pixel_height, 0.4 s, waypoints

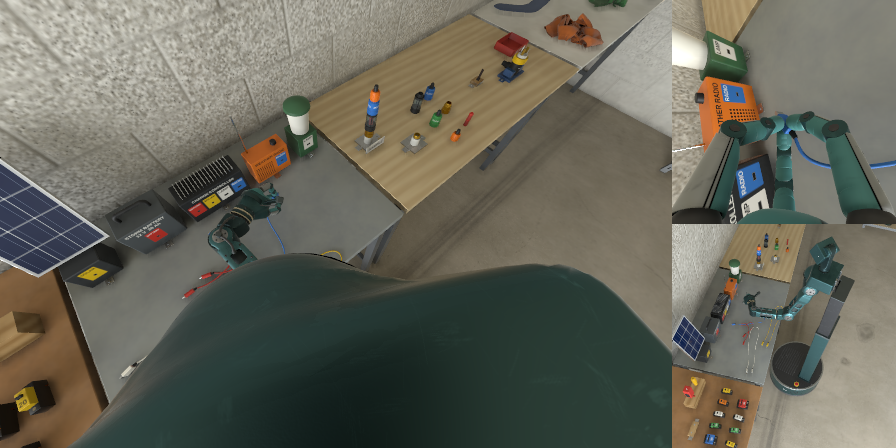R -207 704 441, 27 68 68, -25 73 -63, 5, tips 0 -9 150, 11 6 150, -9 5 151. Base. Head -25 64. Camera 786, 0 90 44, 100 0 0

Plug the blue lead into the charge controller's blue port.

R270202082499501500508t500503499i469493478m532491476 B518500481
